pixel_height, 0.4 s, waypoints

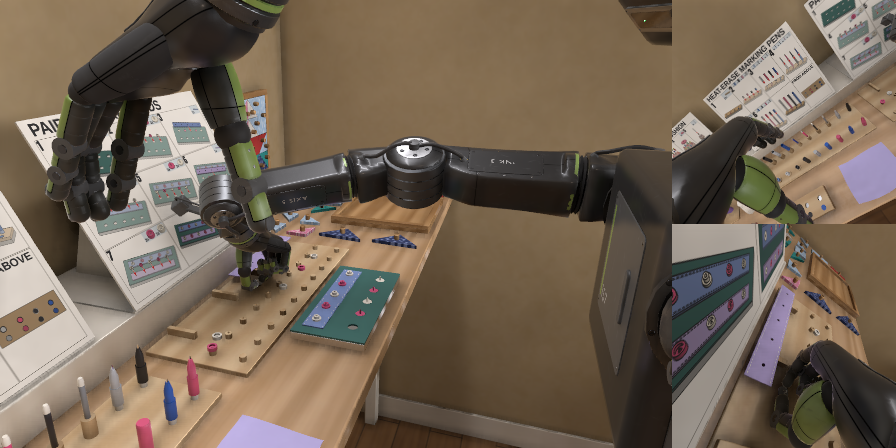R -139 431 850, 0 100 1, 45 0 89, 3, tips 18 34 106, 18 58 107, 7 44 67, -10 41 60, -22 40 54. L -105 108 334, 0 100 0, 94 0 -33, 96, tips 15 12 123, 21 -106 124, 4 -106 125, -13 -107 122, -28 -104 102. Base. Camera 435, 0 34 94, 100 0 0

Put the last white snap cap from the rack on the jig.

R259282012500500500498t499502499i501497499m500500500r500500500l500500500 L180204327500500500500 B500500500
